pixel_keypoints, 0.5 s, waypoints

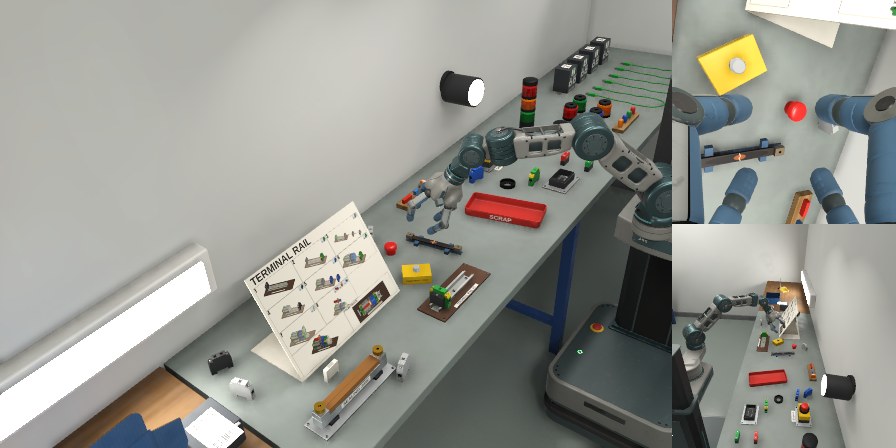R 255 -21 1813, -38 65 66, -33 -76 56, 76, tips 0 -48 157, 47 0 157, 0 47 157, -48 0 158. Base. Camera 2015, -9 -82 -56

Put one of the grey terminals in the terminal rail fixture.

R608446500594509499579468501t500499500i500500500m500500500r501500500 B613500500
